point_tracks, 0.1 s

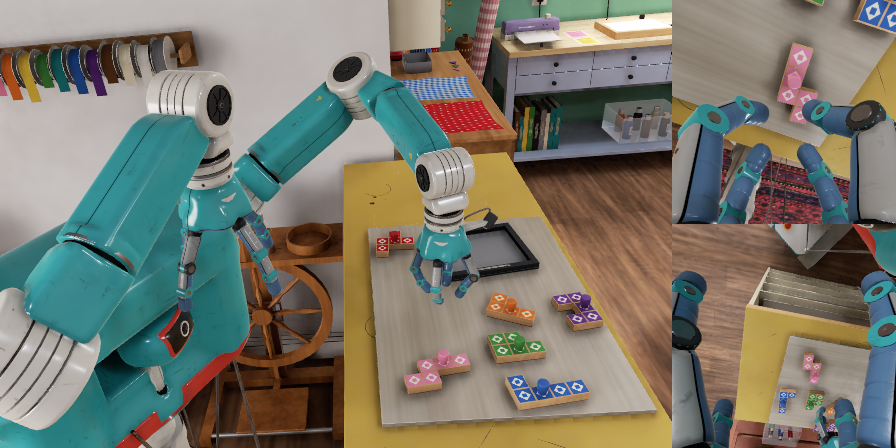R -133 56 704, 9 86 51, 56 -47 69, 126, tips 0 -73 123, 72 0 123, 0 72 123, -72 0 123. L 178 108 946, 9 86 51, 92 13 -37, 37, tips 0 27 123, 24 0 123, 0 -24 123, -24 0 123. Base. Camera 770, -9 -86 -51
0: (208.4, 182.0, 0.643)
1: (184.2, 301.2, 0.654)
2: (265.4, 239.6, 0.755)
3: (0.000, -0.073, 0.123)
4: (0.072, 0.000, 0.123)
5: (0.000, 0.072, 0.123)
6: (-0.072, 0.000, 0.123)
10: (442.6, 226.1, 0.885)
11: (458.9, 290.4, 0.936)
12: (425.2, 284.7, 0.957)
13: (0.000, 0.027, 0.123)
14: (0.024, 0.000, 0.123)
15: (0.000, -0.024, 0.123)
16: (-0.024, 0.000, 0.123)
base: (0.000, 0.000, 0.000)

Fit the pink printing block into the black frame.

0: (208.7, 182.0, 0.644)
1: (184.5, 301.1, 0.655)
2: (265.7, 239.6, 0.755)
10: (442.6, 254.5, 0.896)
11: (457.1, 313.4, 0.954)
12: (426.7, 313.4, 0.961)
13: (0.000, 0.025, 0.123)
14: (0.022, 0.000, 0.123)
15: (0.000, -0.022, 0.123)
16: (-0.022, 0.000, 0.123)
